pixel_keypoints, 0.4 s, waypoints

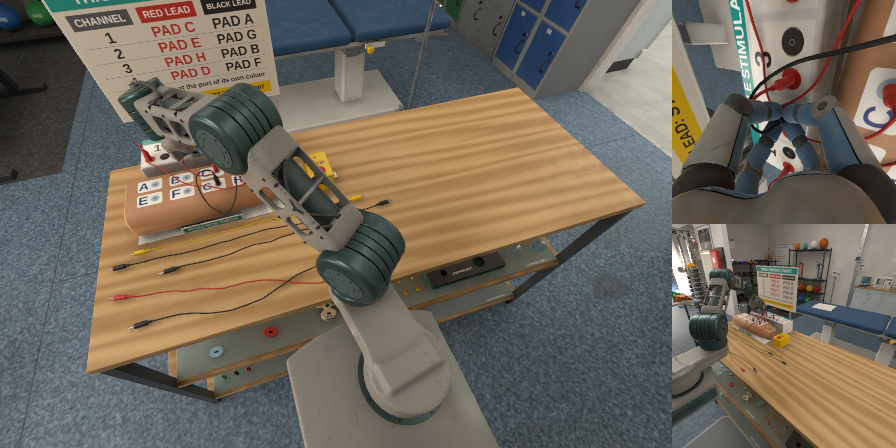R -390 -216 849, -16 6 99, -49 86 -13, 7, tips 0 -15 156, 11 0 155, 0 11 155, -15 0 156. Base. Head -18 56. Camera 1526, 0 -56 -83

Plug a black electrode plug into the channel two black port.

R344362511360380509356389510t500516491i480500486m500480486r525500485 B500500500 E501500
